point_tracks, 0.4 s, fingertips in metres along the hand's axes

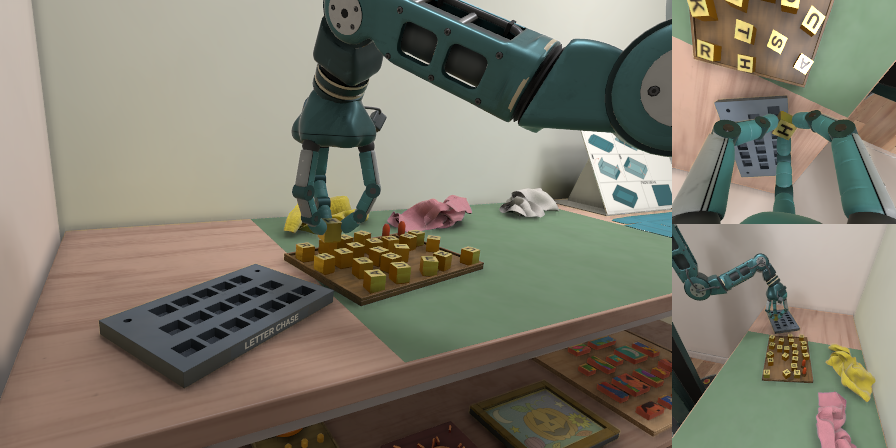R -8 -5 528, -4 96 26, 37 26 -89, 21, tips 0 -17 152, 18 10 152, -17 10 152. Camera 248, 6 -96 -26
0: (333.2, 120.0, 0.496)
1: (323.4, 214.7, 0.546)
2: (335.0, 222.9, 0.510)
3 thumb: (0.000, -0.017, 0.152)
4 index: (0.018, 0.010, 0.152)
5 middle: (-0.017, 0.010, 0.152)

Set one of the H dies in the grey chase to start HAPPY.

0: (246.4, 115.7, 0.459)
1: (241.1, 219.6, 0.500)
2: (252.1, 224.8, 0.481)
3 thumb: (0.000, -0.012, 0.149)
4 index: (0.005, 0.006, 0.146)
5 middle: (-0.004, 0.006, 0.146)
